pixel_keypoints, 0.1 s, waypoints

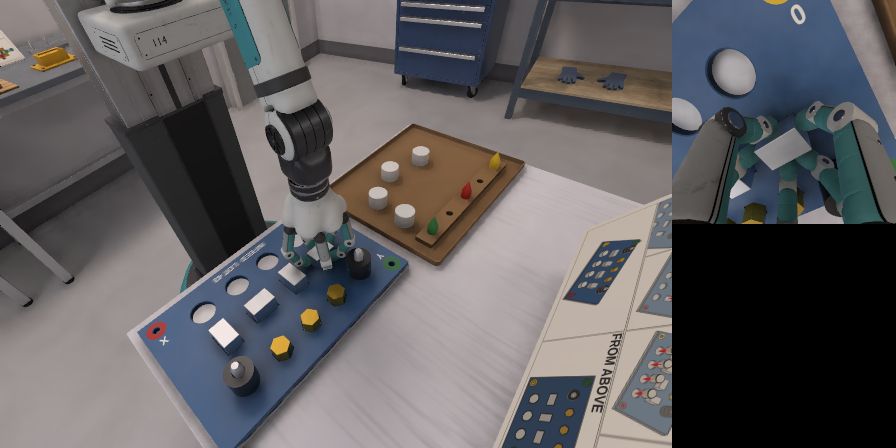R -26 52 622, 8 70 71, 73 44 -52, 26, tips 0 -23 146, 29 -9 146, 8 19 144, -8 19 145, -29 -9 146. Camera 513, -8 -70 -71

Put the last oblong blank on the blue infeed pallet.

R476468501474530506496552496t500492500i506497500m507506500r492506500l494498500
